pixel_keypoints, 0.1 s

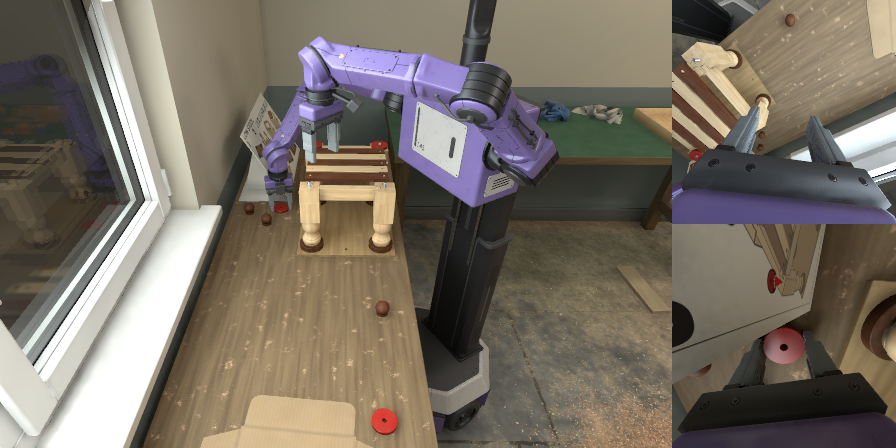R -199 -65 1573, 0 80 59, 97 -15 19, 53. L -33 -174 1031, 1 81 59, -68 44 -59, 66. Base. Camera 897, 0 -80 -60

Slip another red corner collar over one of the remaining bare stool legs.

R442421491436467492452463491 L484317500 B500500500
